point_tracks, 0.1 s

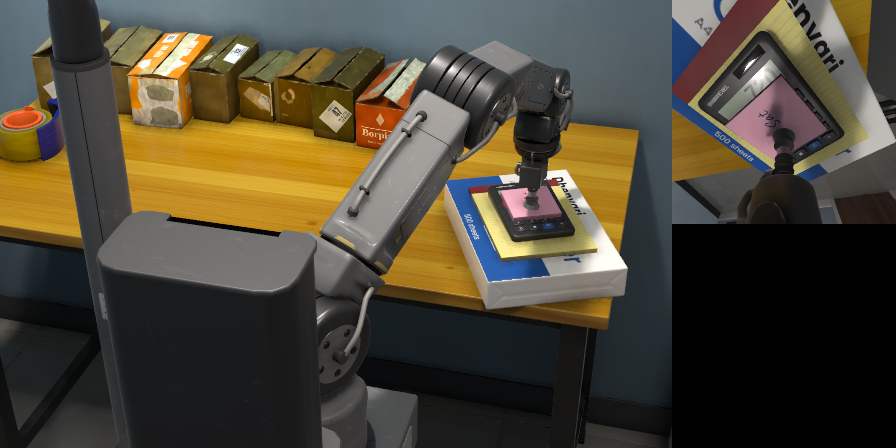R 303 -28 1737, 3 84 54, 95 15 -28, 40. Base. Camera 1001, -3 -84 -54
0: (535.7, 136.2, 1.672)
1: (511.2, 201.9, 1.745)
2: (549.8, 207.4, 1.729)
base: (0.000, 0.000, 0.000)

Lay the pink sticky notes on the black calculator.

0: (535.8, 134.0, 1.671)
1: (511.4, 199.9, 1.743)
2: (550.0, 205.4, 1.727)
